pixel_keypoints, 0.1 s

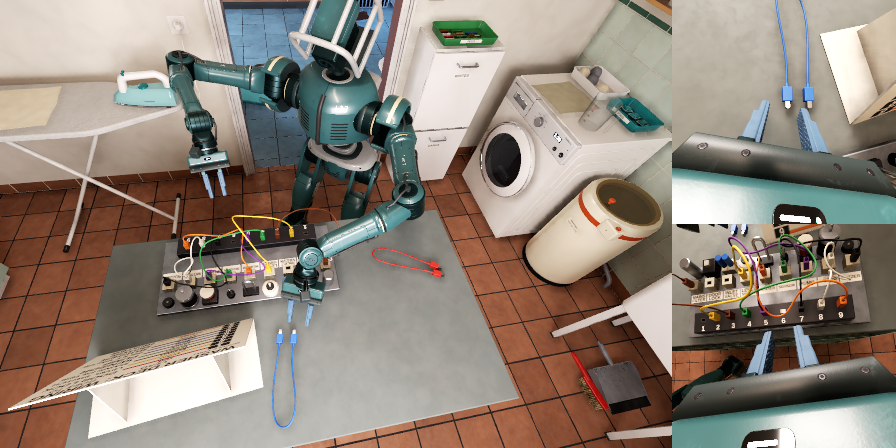R -364 -97 987, 14 93 33, -95 21 -21, 28. L -105 268 906, -17 92 35, -97 -21 7, 40. Base. Camera 968, 6 -57 -82

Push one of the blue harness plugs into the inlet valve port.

R371393500 L468587501452637500472644500 B500500500
